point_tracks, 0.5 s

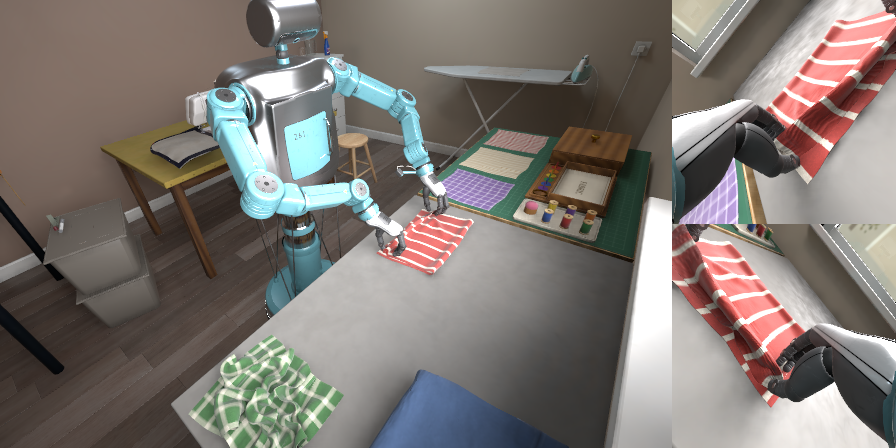R 171 80 1010, 10 82 56, 88 19 -43, 24, tips 15 27 124, 21 66 125, 4 66 125. L 357 -51 1170, 10 82 56, -62 -39 68, 23, tips 15 -28 124, 21 -66 125, 4 -66 126. Base. Camera 1461, -7 -81 -58
0: (389.0, 216.7, 0.942)
1: (382.4, 246.7, 1.019)
2: (395.7, 249.8, 1.000)
3: (0.015, 0.027, 0.124)
4: (0.021, 0.066, 0.125)
5: (0.004, 0.066, 0.125)
10: (434.6, 179.8, 1.103)
11: (427.4, 207.1, 1.185)
12: (437.0, 211.4, 1.155)
13: (0.015, -0.028, 0.124)
14: (0.021, -0.066, 0.125)
15: (0.004, -0.066, 0.126)
base: (0.000, 0.000, 0.000)

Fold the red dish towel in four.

0: (383.4, 211.5, 0.942)
1: (375.8, 241.9, 1.021)
2: (394.3, 245.6, 0.994)
3: (0.015, 0.019, 0.124)
4: (0.021, 0.075, 0.125)
5: (0.004, 0.074, 0.125)
10: (430.9, 174.7, 1.106)
11: (422.9, 201.9, 1.193)
12: (436.5, 207.3, 1.150)
13: (0.015, -0.020, 0.124)
14: (0.021, -0.074, 0.125)
15: (0.004, -0.074, 0.126)
